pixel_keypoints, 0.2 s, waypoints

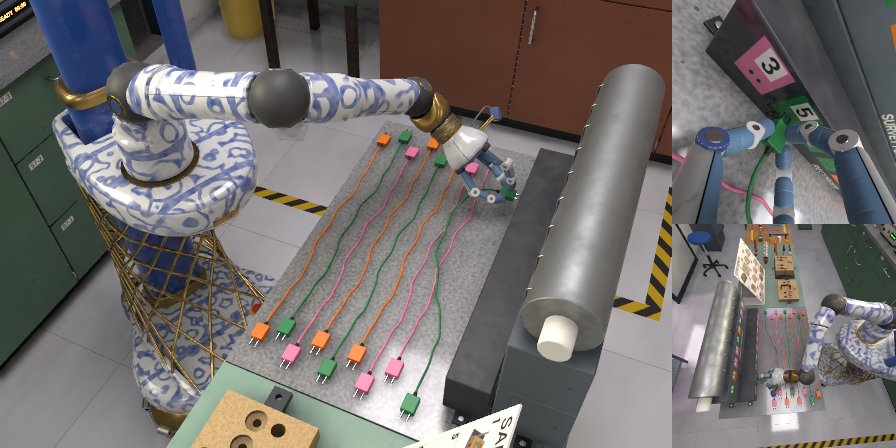R 329 -69 1274, 72 69 7, -27 38 -88, 17, tips 0 -19 146, 8 5 142, -18 10 147. Base. Camera 1754, -6 -68 -73

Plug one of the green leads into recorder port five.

R629383498673445493673450503t500509497i498499499m510490494 B500500500
